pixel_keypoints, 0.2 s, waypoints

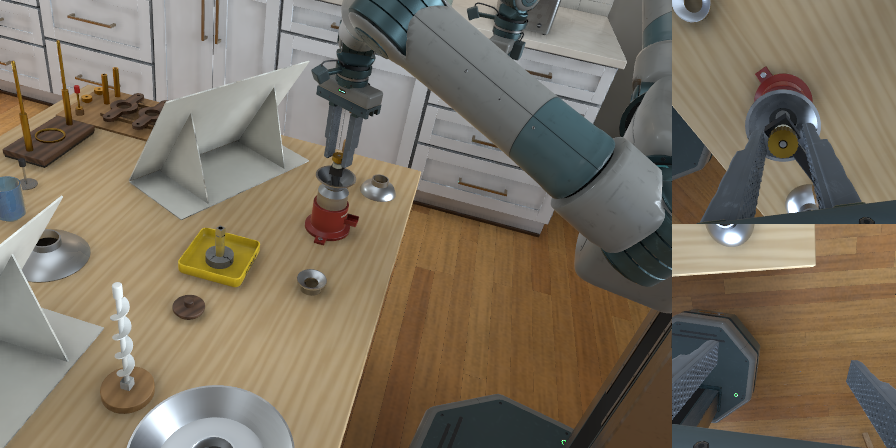R 353 -286 1383, -14 80 59, 45 -47 76, 128. L 5 -143 1223, -15 80 58, -75 -48 46, 37. Base. Camera 791, 14 -80 -59

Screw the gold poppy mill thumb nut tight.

R662246499638334499654305499 L511319500498394494505400507 B500500500
